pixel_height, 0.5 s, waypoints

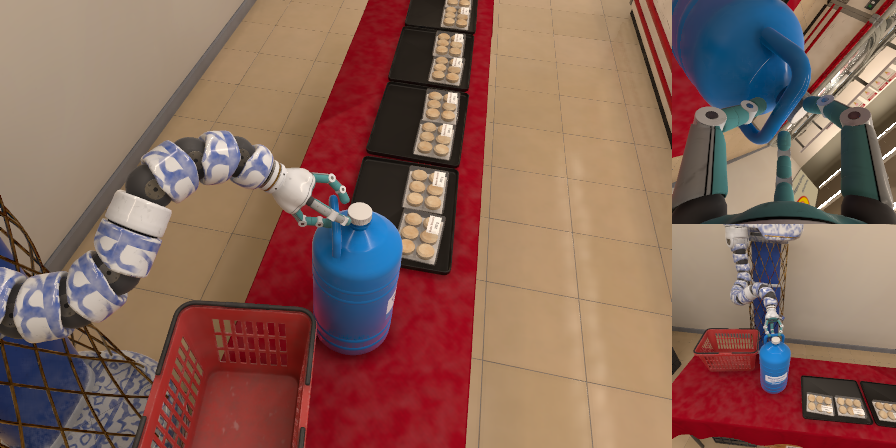R 19 777 738, 76 64 5, 64 -77 4, 48, tips 0 -31 146, 29 17 147, -27 16 146. Camera 1194, 1 74 68, 100 -2 0

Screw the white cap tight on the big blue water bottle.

R335212421500501501499t500500500i499499500m500500500
